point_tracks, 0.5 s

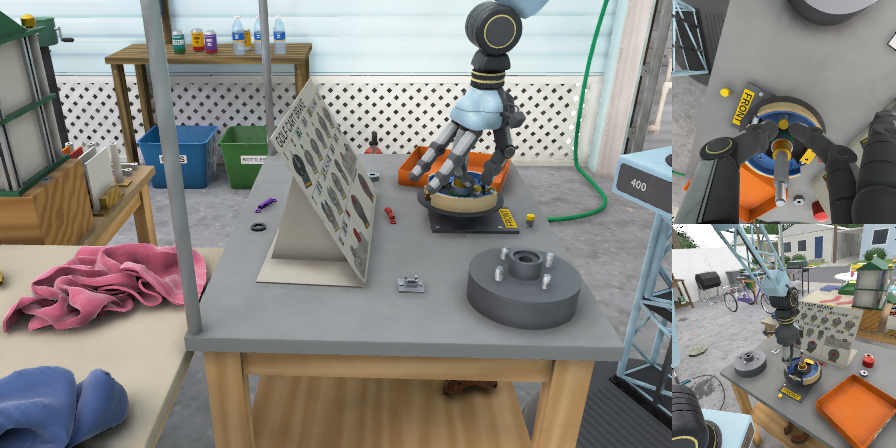R 277 -93 1166, 1 89 45, -93 18 -32, 14, tips 0 -20 175, 30 119 162, 0 17 178, -30 123 159. Base. Camera 555, -1 -90 -44
0: (483.2, 114.9, 1.113)
1: (484.5, 173.7, 1.172)
2: (469.8, 176.3, 1.161)
3: (0.000, -0.020, 0.175)
4: (0.030, 0.119, 0.162)
5: (0.000, 0.017, 0.178)
6: (-0.030, 0.123, 0.159)
base: (0.000, 0.000, 0.000)

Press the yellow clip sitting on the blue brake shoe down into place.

0: (483.2, 114.9, 1.113)
1: (481.6, 174.2, 1.170)
2: (472.7, 175.8, 1.163)
3: (0.000, -0.013, 0.176)
4: (0.030, 0.124, 0.156)
5: (0.000, 0.008, 0.178)
6: (-0.030, 0.125, 0.157)
